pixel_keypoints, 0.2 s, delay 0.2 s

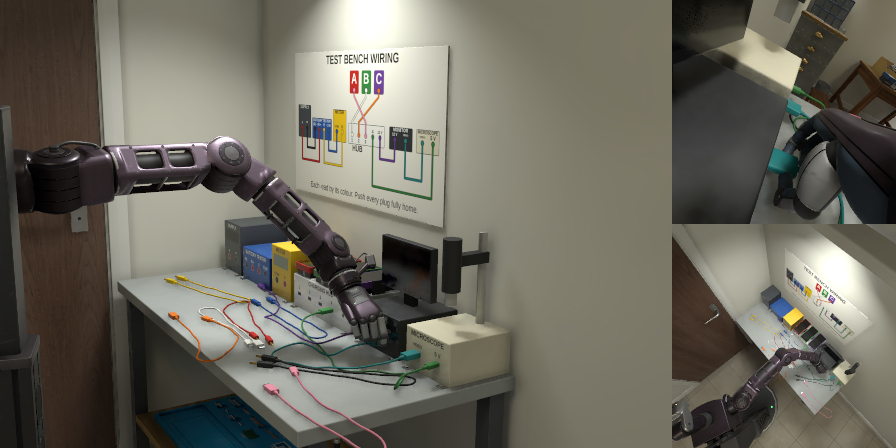R 78 228 1451, 24 94 23, 40 12 -91, 6, tips 7 26 90, 15 52 92, 5 38 52, -9 36 47, -18 35 43. Base. Camera 523, 0 -98 -19

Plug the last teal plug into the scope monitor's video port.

R530590503541675501546680505t510523485i506477482m500500500r500500499l501499501 B500500500
